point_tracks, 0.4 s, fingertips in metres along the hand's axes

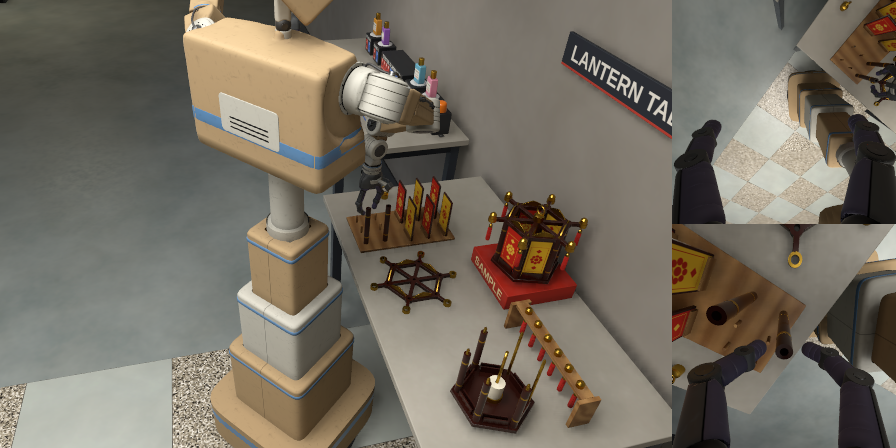R 109 -53 1806, -3 79 61, -73 40 -55, 36, tips 0 -26 146, 0 26 147. L -152 -536 1748, -2 79 62, 80 38 -46, 126, tips 0 75 146, 0 -74 147. Base. Camera 1231, 2 -79 -62
0: (370.2, 176.9, 1.732)
1: (373.6, 204.0, 1.821)
2: (361.9, 210.5, 1.790)
3 thumb: (0.000, -0.026, 0.146)
4 index: (0.000, 0.026, 0.147)
10: (286.7, 19.1, 1.674)
11: (305.4, 62.5, 1.714)
12: (270.8, 51.6, 1.781)
13 thumb: (0.000, 0.075, 0.146)
14 index: (0.000, -0.074, 0.147)
base: (0.000, 0.000, 0.000)

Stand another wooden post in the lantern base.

0: (369.7, 182.3, 1.744)
1: (373.1, 208.9, 1.833)
2: (361.4, 215.5, 1.803)
10: (286.8, 19.0, 1.673)
11: (305.5, 62.6, 1.714)
12: (271.0, 51.6, 1.781)
